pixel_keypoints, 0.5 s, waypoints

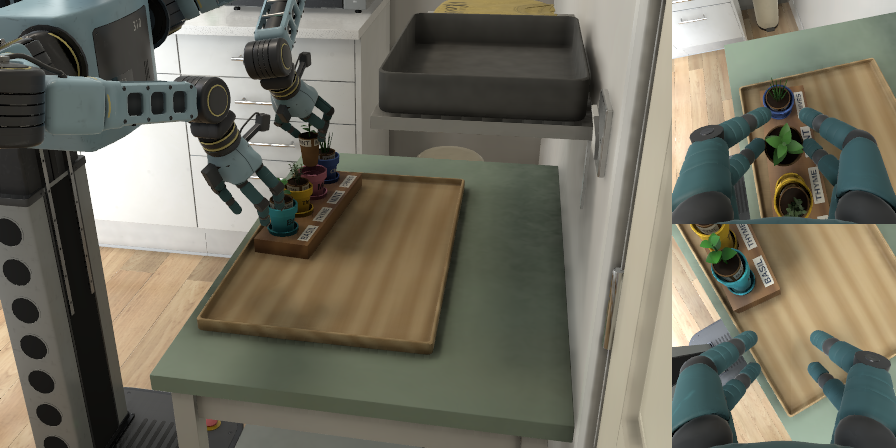R -128 -30 1306, 31 67 68, 74 29 -61, 50, tips 19 -33 131, 19 33 131, -19 33 131, -19 -33 131. L -48 -190 1585, 31 43 85, 89 18 -42, 25, tips 18 22 130, 19 -20 129, -19 -27 131, -19 27 131. Base. Camera 712, -2 -89 -45

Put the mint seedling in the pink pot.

R391390500405461501436480499t500500500i500500500m500500500r500500500 L456321508489374506466368508t500500500i500500500m500507498r500493498 B500500500
